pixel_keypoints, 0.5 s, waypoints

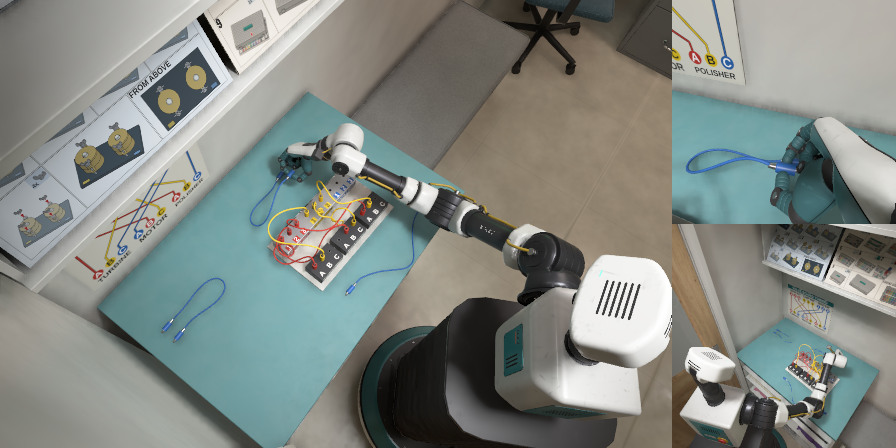R -132 -133 1374, -39 71 59, -76 -60 22, 2, tips 18 34 106, 18 58 108, 6 44 66, -10 42 58, -22 41 53. Base. Camera 1272, 5 -41 -91

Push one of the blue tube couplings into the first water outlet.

R457339397438400392434395391t500502499i500498499m500500500r500500501l501500500 B500500500
